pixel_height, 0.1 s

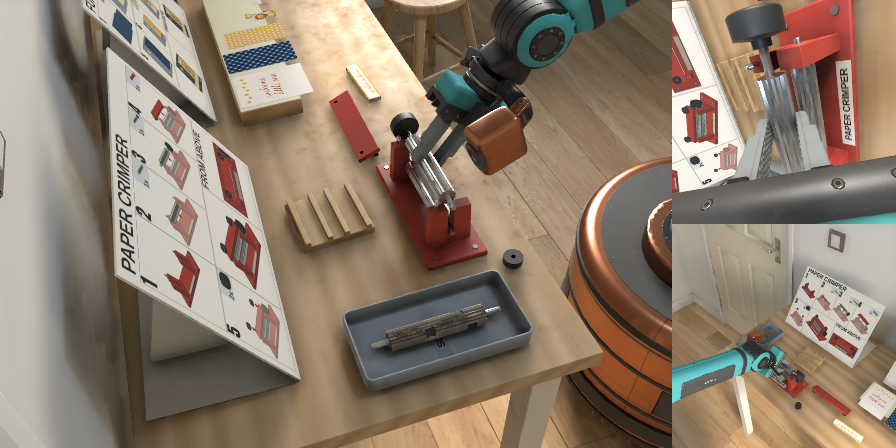R 84 673 772, -59 79 -18, 76 61 22, 25. Camera 765, -5 72 69, 100 7 0

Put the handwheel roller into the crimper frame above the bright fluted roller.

R428163078500500500489
